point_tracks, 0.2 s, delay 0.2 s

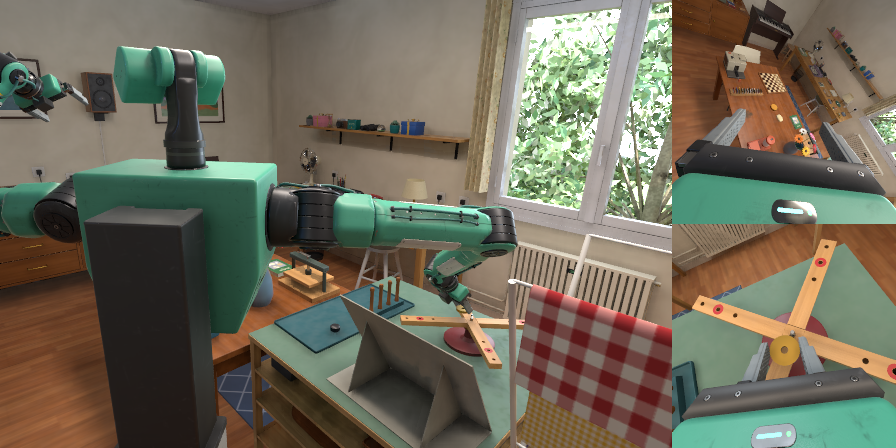R 429 278 1369, 53 67 52, 47 27 -84, 43. L -785 -332 1172, 3 16 99, 91 -42 4, 110. Base. Camera 786, 3 -96 -29
0: (448.3, 284.3, 1.307)
1: (455.4, 301.2, 1.396)
2: (469.1, 309.5, 1.343)
10: (31.4, 87.7, 1.054)
11: (84.2, 99.0, 1.175)
12: (41.9, 117.1, 1.170)
base: (0.000, 0.000, 0.000)

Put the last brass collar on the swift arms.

0: (448.8, 285.5, 1.307)
1: (456.9, 303.0, 1.392)
2: (468.5, 310.0, 1.347)
10: (31.2, 87.7, 1.054)
11: (84.0, 98.9, 1.175)
12: (41.8, 117.1, 1.169)
